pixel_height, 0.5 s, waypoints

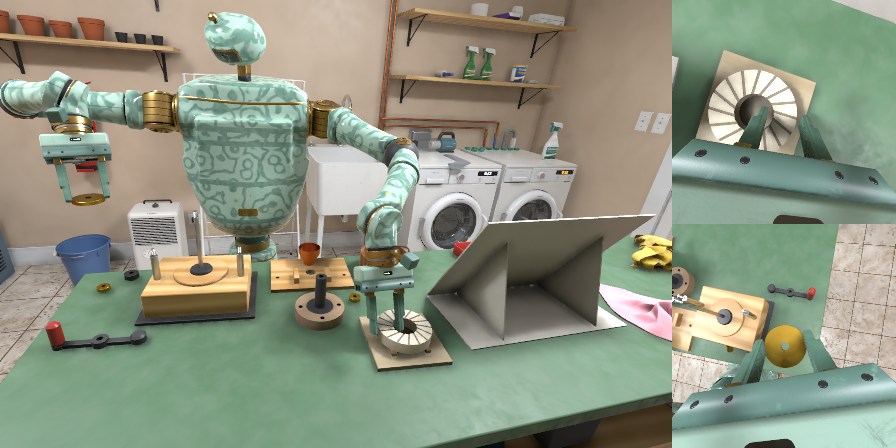R -493 247 673, 28 87 -40, -81 -1 -58, 53. L 128 449 558, 12 90 -42, -96 0 -27, 44. Base. Camera 493, 2 39 92, 100 -6 0

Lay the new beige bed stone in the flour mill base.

R087193247500500500490 L386328038500500500460 B500500500
